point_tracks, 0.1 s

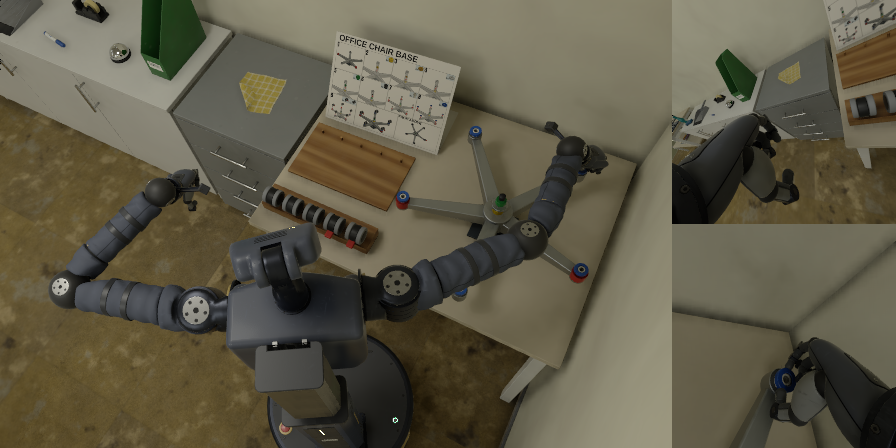R 715 -158 1611, 11 46 88, 89 -44 12, 18, tips 16 23 107, 17 69 108, 6 45 63, -10 43 56, -22 42 51. L -397 -80 1575, 11 46 88, 1 88 -47, 28, tips 16 -17 107, 16 -77 107, 6 -43 74, -10 -40 66, -21 -39 60. Base. Camera 2300, -11 -46 -88
0: (591.8, 144.9, 1.506)
1: (574.1, 171.8, 1.609)
2: (585.0, 166.2, 1.613)
3: (0.016, 0.023, 0.107)
4: (0.017, 0.069, 0.108)
5: (0.006, 0.045, 0.063)
6: (-0.010, 0.043, 0.056)
7: (-0.022, 0.042, 0.051)
10: (181.3, 172.0, 1.470)
11: (195.2, 202.2, 1.564)
12: (197.0, 187.8, 1.586)
13: (0.016, -0.017, 0.107)
14: (0.016, -0.077, 0.107)
15: (0.006, -0.043, 0.074)
16: (-0.010, -0.040, 0.066)
17: (-0.021, -0.039, 0.060)
base: (0.000, 0.000, 0.000)

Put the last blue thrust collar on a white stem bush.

0: (591.8, 144.9, 1.506)
1: (576.2, 170.8, 1.610)
2: (582.8, 167.4, 1.613)
3: (0.016, 0.025, 0.106)
4: (0.017, 0.065, 0.107)
7: (-0.022, 0.041, 0.051)
10: (181.3, 172.0, 1.470)
11: (195.1, 202.2, 1.564)
12: (197.0, 187.7, 1.587)
13: (0.015, -0.016, 0.107)
14: (0.016, -0.077, 0.108)
